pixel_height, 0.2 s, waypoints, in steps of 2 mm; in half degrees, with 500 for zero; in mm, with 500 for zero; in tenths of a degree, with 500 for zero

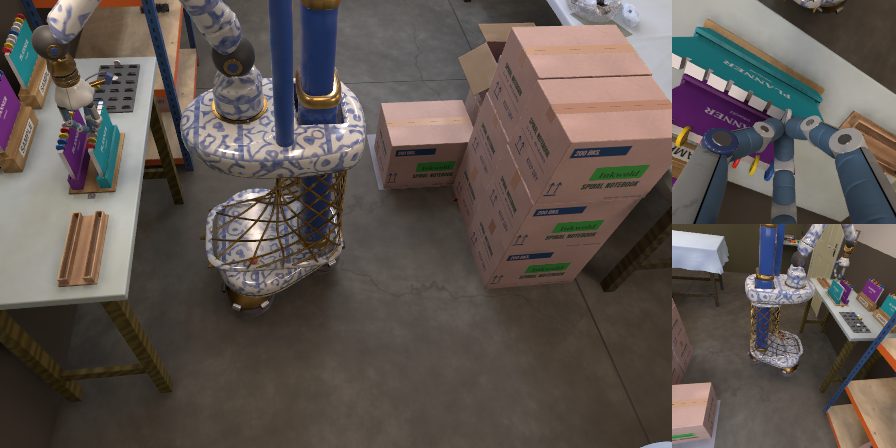R -592 971 1005, 1 100 1, 13 1 -99, 2, tips 0 -9 147, 9 5 147, -7 4 147. Base. Camera 1915, 4 80 59, 100 -6 0

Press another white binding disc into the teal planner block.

R088125472500500500498t500505500i496497500m504498500 B500500500
